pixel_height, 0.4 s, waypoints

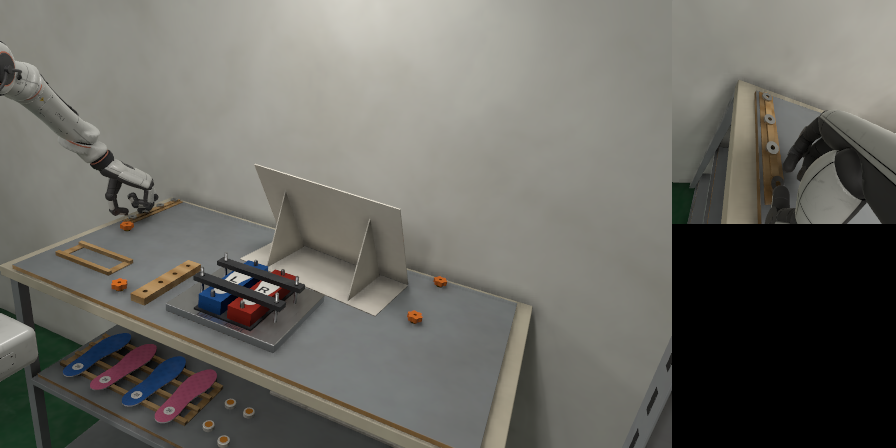R -542 653 1437, 0 100 0, 81 0 58, 10, tips 25 44 154, 25 90 156, 9 61 104, -14 57 93, -30 55 84. Base. Camera 683, 4 39 92, 99 -11 0

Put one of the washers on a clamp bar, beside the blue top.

R133217021500500500502t500499501i500501500m500500501r500500501l500500500 B500500500
